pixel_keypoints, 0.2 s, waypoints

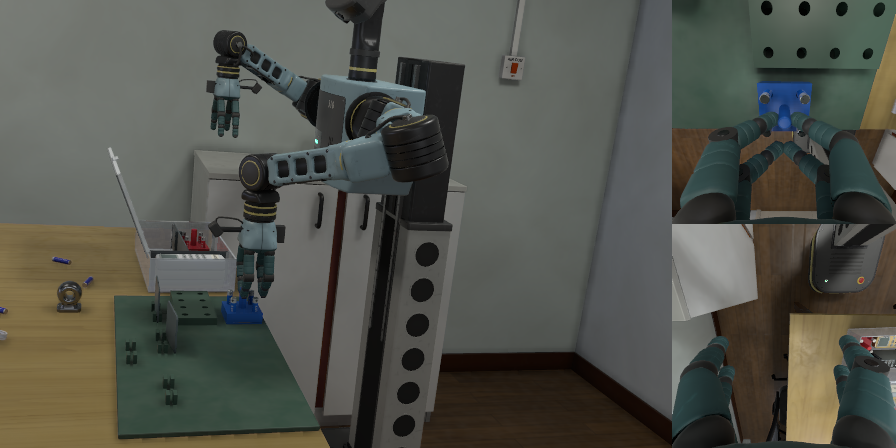R -295 -252 2062, -10 97 23, 29 25 -92, 112, tips 19 -66 131, 19 66 131, -19 66 131, -19 -66 131. L -154 120 1447, -11 97 23, -28 -25 93, 10, tips 19 14 131, 19 -13 131, -19 -7 131, -19 6 131. Base. Camera 525, 10 -97 -23

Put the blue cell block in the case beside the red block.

R391289500t500500500i500500500m500500500r500500500 L422501500416591497418596504t500488495i500519492m500516491r500484491 B500500500
